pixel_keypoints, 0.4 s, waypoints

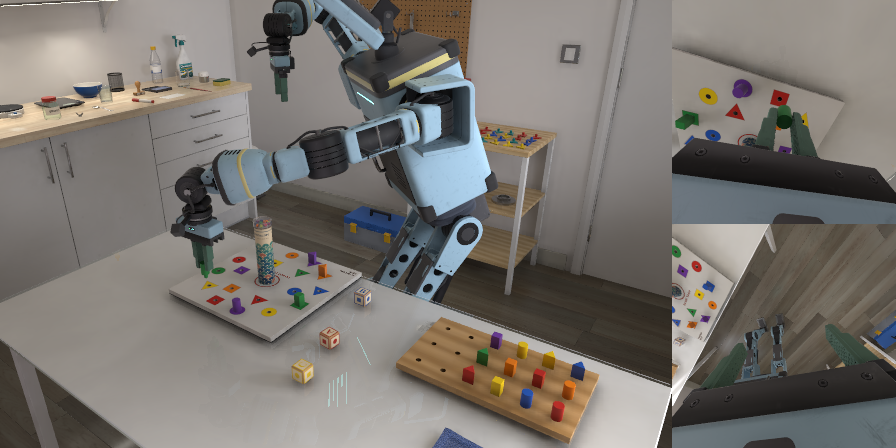R -175 -416 1760, 1 91 42, -24 -40 88, 110. L -324 98 1355, 1 90 43, -84 -22 49, 20. Base. Camera 778, -1 -91 -42

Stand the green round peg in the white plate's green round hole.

R443247500448311500442300500 L368464592370524584376526593 B500500500
